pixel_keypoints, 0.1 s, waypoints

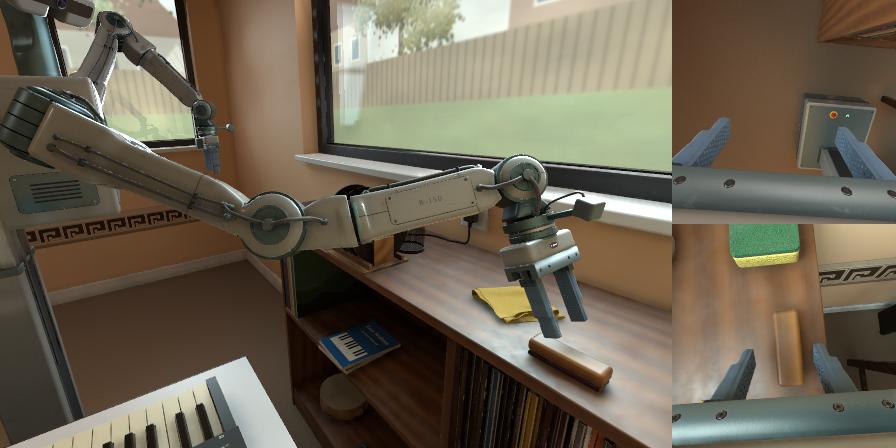R 322 136 488, 28 95 -12, -85 19 -49, 60. L -466 -210 1304, 3 95 30, 52 24 -82, 110. Camera 355, -3 -95 -30

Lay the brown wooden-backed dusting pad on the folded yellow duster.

R698533493741642494713670492 L372367500381419500373413500
